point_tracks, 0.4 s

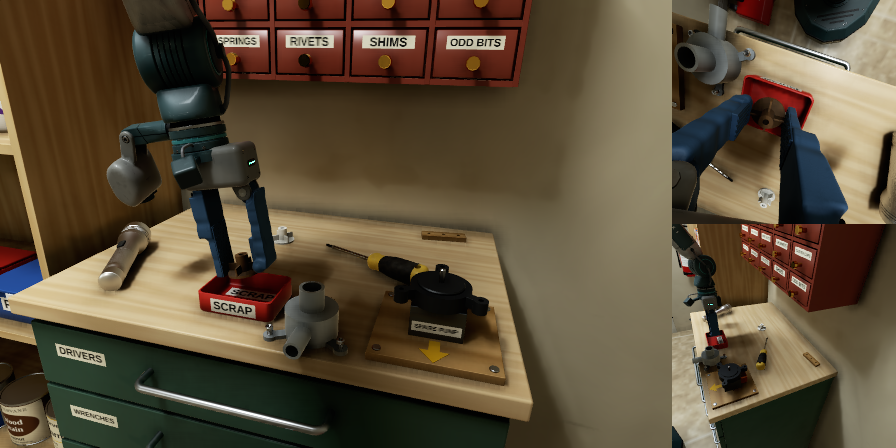R -137 51 528, 14 95 28, -96 6 28, 40. Camera 284, 3 -94 -34
0: (206.2, 170.1, 0.494)
1: (248.9, 262.2, 0.519)
2: (207.3, 263.6, 0.536)

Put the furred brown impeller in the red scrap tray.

0: (205.5, 170.9, 0.494)
1: (244.9, 262.8, 0.522)
2: (210.0, 263.9, 0.536)
